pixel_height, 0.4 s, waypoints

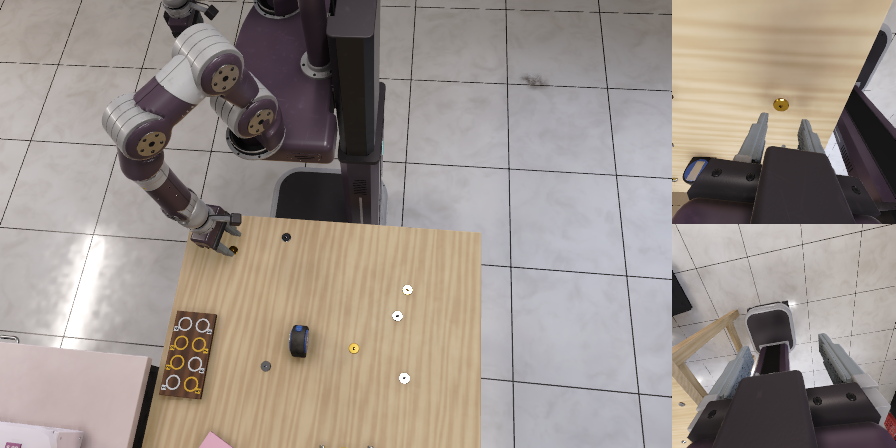R -452 1093 973, 0 100 0, 10 0 99, 94. L -348 1213 444, 25 97 -6, 28 -1 96, 44. Base. Camera 1260, -6 93 37, 100 7 0

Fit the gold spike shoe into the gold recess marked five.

R195043166 L234248015500500500500 B500500500
